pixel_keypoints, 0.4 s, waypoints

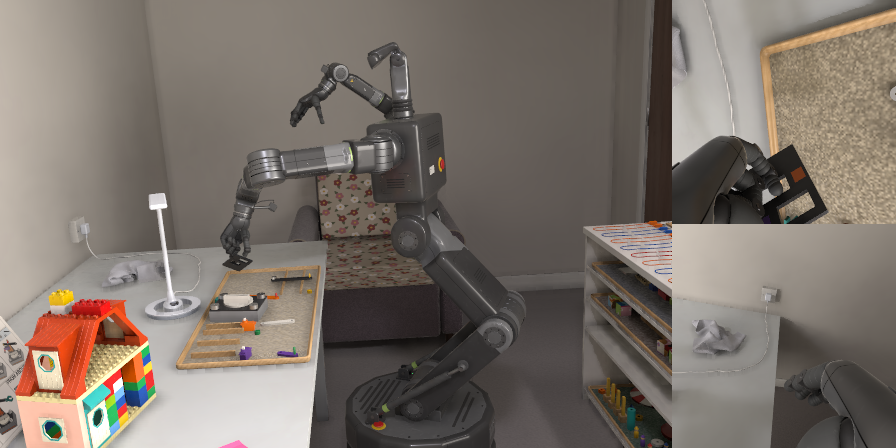R -108 -384 2459, -5 99 -16, -95 0 30, 96, tips 15 -12 123, 21 106 124, 4 106 125, -13 107 122, -28 104 102. L -301 116 2067, 14 88 -45, 60 -44 -67, 17, tips 18 -24 107, 17 -68 108, 6 -45 63, -10 -43 56, -22 -42 51. Base. Camera 696, -7 -97 -24

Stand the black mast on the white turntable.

R472301500485345500456347500 L396506485399546476397554471t500490496i502511495m500500500r500500500l501501500
